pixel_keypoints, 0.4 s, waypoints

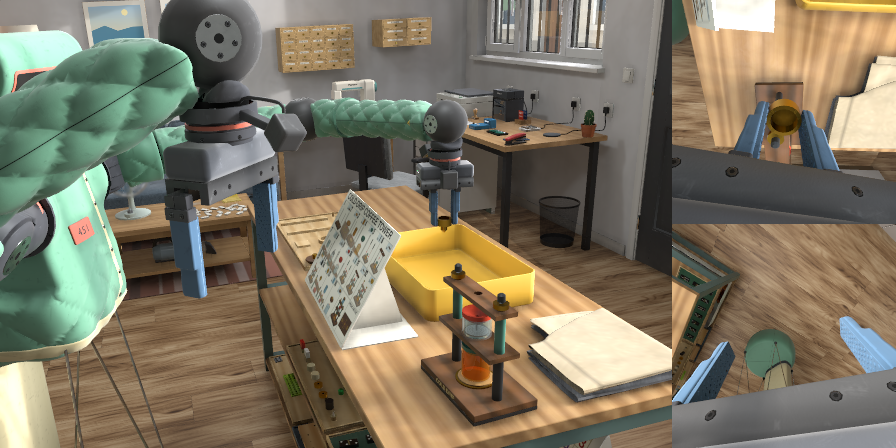R -100 35 607, 4 95 32, -45 30 -84, 110. L 232 -11 1334, 4 95 32, 99 -7 8, 32. Base. Camera 742, -5 -95 -32

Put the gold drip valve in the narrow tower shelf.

R385372499 L639461393643549395632550397
